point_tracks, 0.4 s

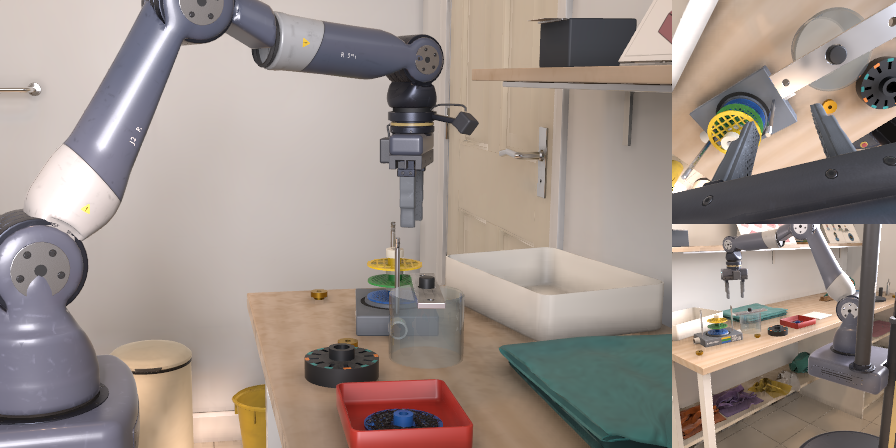R 111 -12 1312, 1 99 17, -25 16 -95, 55. Camera 391, 0 -99 -16
0: (411.2, 132.1, 1.293)
1: (415.0, 210.7, 1.348)
2: (406.3, 218.6, 1.277)

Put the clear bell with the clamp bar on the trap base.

0: (425.3, 164.3, 1.224)
1: (423.2, 246.5, 1.275)
2: (425.6, 255.3, 1.211)
